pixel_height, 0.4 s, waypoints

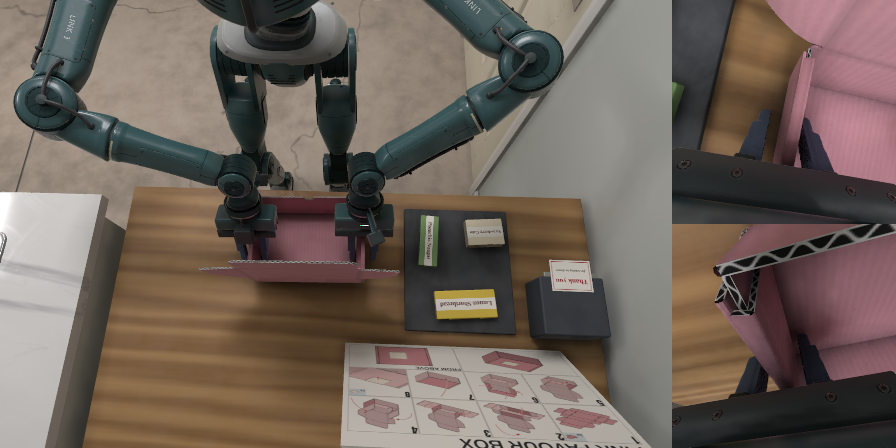R -193 893 240, -1 90 -43, 100 0 -2, 32. L 33 894 238, -1 90 -44, -100 1 3, 32. Base. Camera 920, -2 95 32, 100 3 0

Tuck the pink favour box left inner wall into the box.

R242228097517505497500 L368233097514494501503 B500500500
